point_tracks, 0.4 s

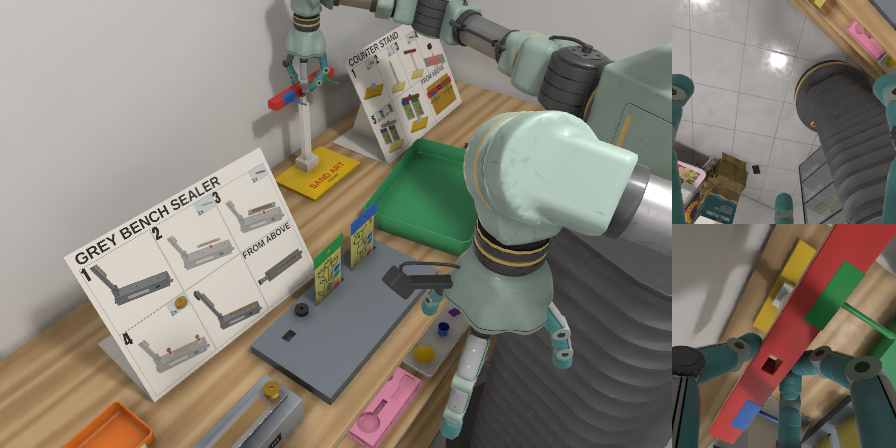R -73 -331 1357, -5 73 68, 81 43 -40, 18, tips 0 -28 147, 6 10 141, -7 10 141. L 146 136 568, 2 75 66, -51 -56 65, 142, tips 0 82 147, 71 -41 147, -71 -41 147. Base. Camera 892, -1 -75 -66
0: (305.3, 38.1, 1.275)
1: (298.5, 82.9, 1.365)
2: (311.1, 88.3, 1.349)
3: (0.000, -0.028, 0.147)
4: (0.006, 0.010, 0.141)
5: (-0.007, 0.010, 0.141)
10: (500.7, 275.5, 0.489)
11: (430.1, 304.9, 0.621)
12: (539.4, 421.4, 0.515)
13: (0.000, 0.082, 0.147)
14: (0.071, -0.041, 0.147)
15: (-0.071, -0.041, 0.147)
base: (0.000, 0.000, 0.000)

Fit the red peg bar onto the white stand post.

0: (305.7, 42.8, 1.283)
1: (301.2, 88.1, 1.370)
2: (308.9, 91.4, 1.360)
3: (0.000, -0.006, 0.137)
4: (0.001, -0.005, 0.134)
5: (-0.002, -0.004, 0.134)
10: (500.3, 275.7, 0.489)
11: (429.9, 305.2, 0.622)
12: (539.2, 421.6, 0.515)
